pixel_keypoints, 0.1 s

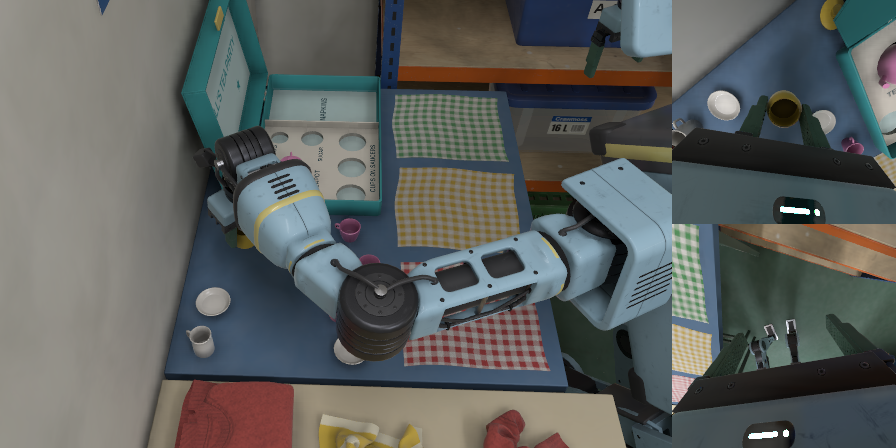R 547 -317 1326, 0 66 75, 90 -32 28, 110. L -155 13 1148, -12 54 83, 76 -49 43, 44. Base. Camera 948, 0 -66 -75

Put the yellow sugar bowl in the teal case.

R796176500 L418418510431470507403493510 B500500500
